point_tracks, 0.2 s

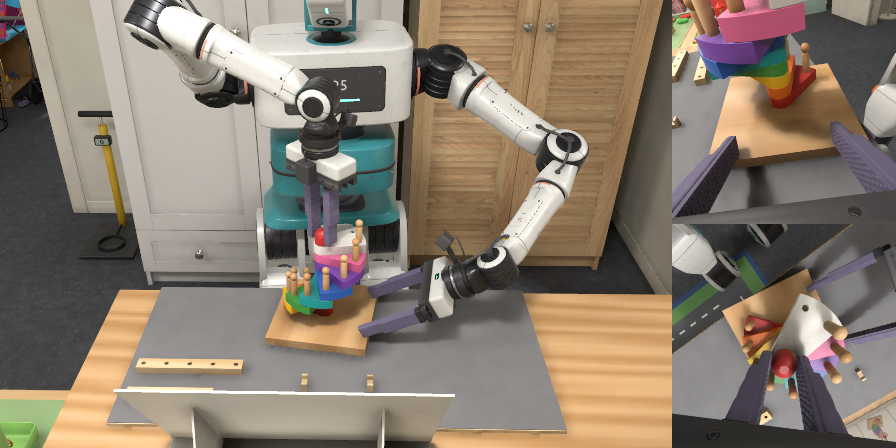R -24 17 1233, 1 85 53, 71 37 -60, 30. L 68 166 1305, -85 34 41, 19 -53 83, 108. Base. Camera 1681, -1 -85 -53
0: (319.9, 174.2, 1.169)
1: (312.2, 227.3, 1.247)
2: (331.3, 237.5, 1.218)
10: (426.2, 290.4, 1.256)
11: (374.7, 288.9, 1.358)
12: (365.1, 330.7, 1.252)
base: (0.000, 0.000, 0.000)

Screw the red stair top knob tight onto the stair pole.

0: (320.1, 174.4, 1.168)
1: (319.7, 229.9, 1.240)
2: (323.8, 235.4, 1.224)
10: (426.2, 291.2, 1.257)
11: (374.9, 289.9, 1.359)
12: (365.4, 331.8, 1.253)
